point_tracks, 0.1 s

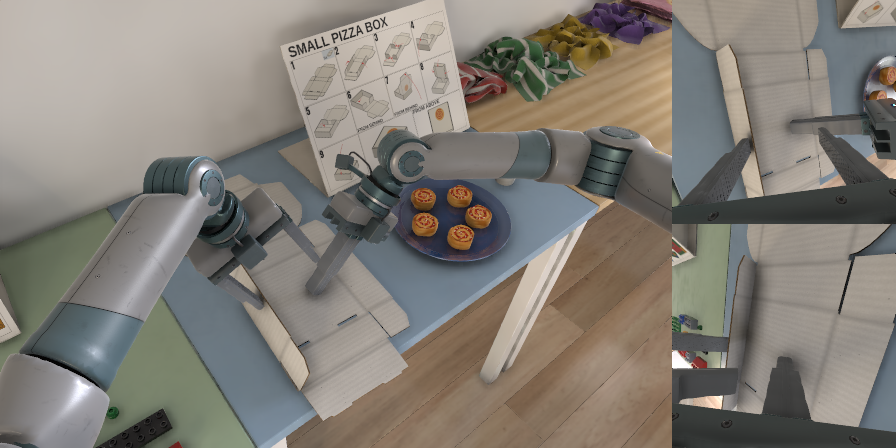R -34 103 835, -54 80 26, 60 14 79, 0. L -82 82 772, 34 48 81, 76 -64 6, 101. Base. Camera 1421, 1 -70 -71
0: (353.9, 227.1, 0.804)
1: (311.0, 284.0, 0.827)
2: (318.5, 284.6, 0.843)
10: (244.4, 241.7, 0.674)
11: (312.2, 250.9, 0.775)
12: (252.2, 301.6, 0.768)
base: (0.000, 0.000, 0.000)

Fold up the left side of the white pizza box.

0: (352.5, 232.6, 0.809)
1: (310.6, 289.4, 0.833)
2: (318.2, 289.8, 0.848)
10: (253.6, 244.8, 0.689)
11: (320.8, 250.5, 0.788)
12: (264.1, 301.2, 0.786)
